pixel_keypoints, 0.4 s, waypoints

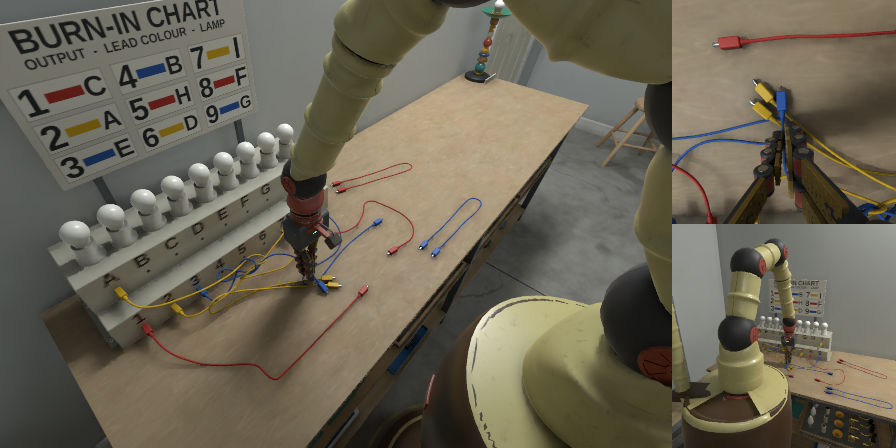R -66 111 812, -3 71 70, -67 51 -54, 2. Base. Camera 688, 2 -71 -70

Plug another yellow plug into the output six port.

R473513477477563477473568482 B500500500
